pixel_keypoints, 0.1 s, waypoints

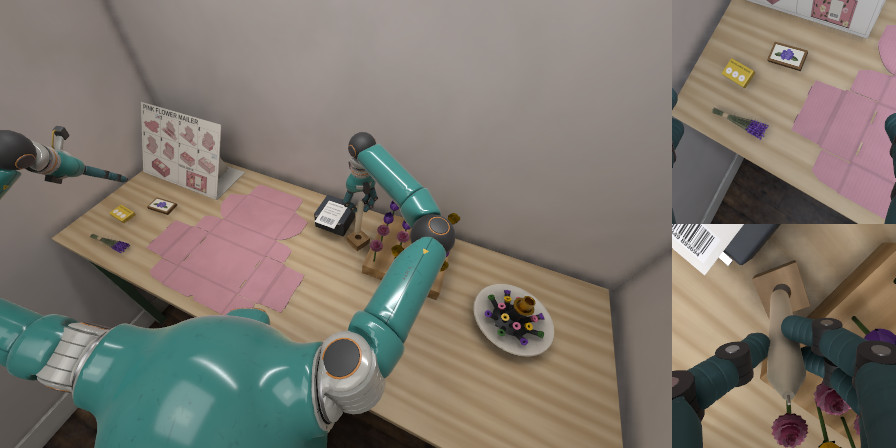R 76 -54 978, 3 63 78, 93 -30 21, 11, tips 0 -17 145, 12 7 146, -12 15 147. L -636 -130 794, -16 2 99, 98 15 15, 126, tips 0 75 145, 12 -74 147, -12 -74 147. Base. Camera 898, -2 -64 -76

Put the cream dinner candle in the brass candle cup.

R526388383521434407527431404t500508497i500495498m500492497 L220410499285431499224416499 B500500500
